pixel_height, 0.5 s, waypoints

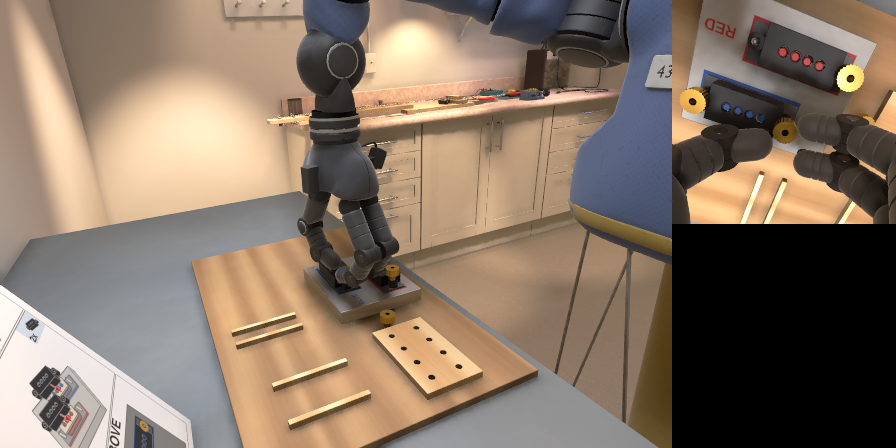R -7 262 503, -1 100 0, 65 0 -76, 16, tips 0 -20 159, 15 19 160, -15 19 160. Camera 319, -2 36 93, 100 6 0

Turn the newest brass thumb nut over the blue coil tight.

R346271058500388500501t500499500i500500500m500500500
